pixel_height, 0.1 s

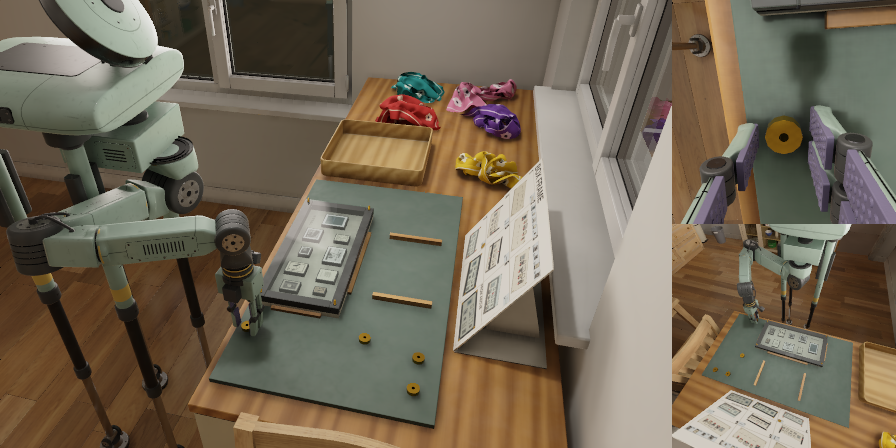R -212 884 853, 0 100 0, 95 0 -32, 35. Base. Camera 922, -1 59 81, 100 2 0

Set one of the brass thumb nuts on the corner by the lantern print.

R245321035500500500500
